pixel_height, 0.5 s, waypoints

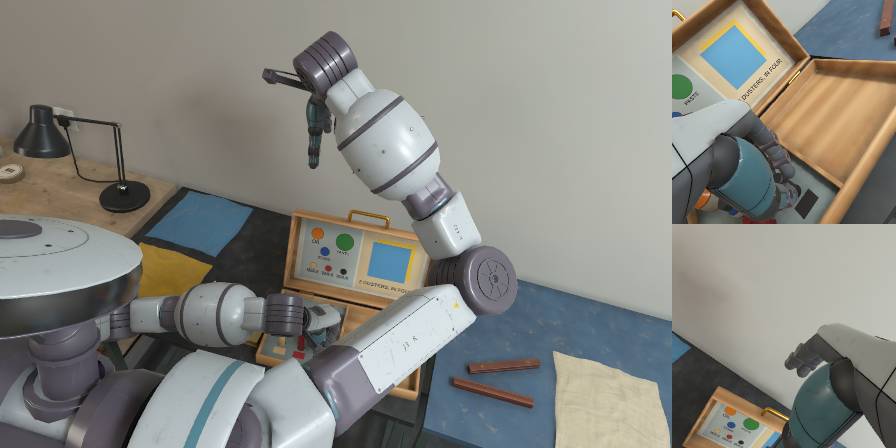R 15 539 861, 0 100 0, 25 0 97, 119, tips 21 -14 152, 30 130 154, 6 130 155. L 44 1029 679, 1 100 0, -62 1 -78, 7, tips 22 -44 153, 30 -72 154, 6 -71 155. Base. Camera 1096, 5 67 74, 100 -8 0

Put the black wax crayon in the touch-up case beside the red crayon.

R322142557 L321344065500500500493t500492498i499505499m500503499 B500500500
